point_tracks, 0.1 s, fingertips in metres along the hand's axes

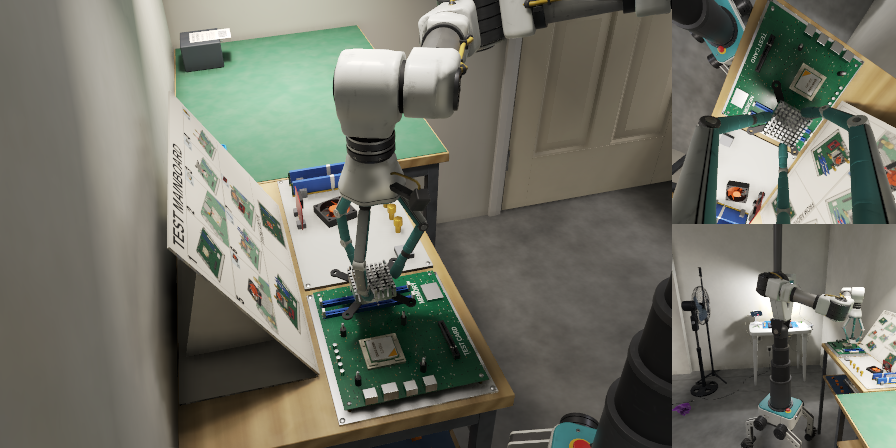R 55 73 889, 6 80 60, -98 17 -12, 55, tips 0 -27 198, 32 17 199, -33 17 199. Camera 681, -6 -80 -60
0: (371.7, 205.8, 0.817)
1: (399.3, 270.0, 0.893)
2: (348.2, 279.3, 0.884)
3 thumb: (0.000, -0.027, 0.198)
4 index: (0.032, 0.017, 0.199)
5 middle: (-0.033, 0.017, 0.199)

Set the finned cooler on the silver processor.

0: (380.2, 233.2, 0.774)
1: (403.1, 299.6, 0.849)
2: (360.0, 307.7, 0.842)
3 thumb: (0.000, -0.017, 0.195)
4 index: (0.011, 0.009, 0.194)
5 middle: (-0.010, 0.010, 0.194)
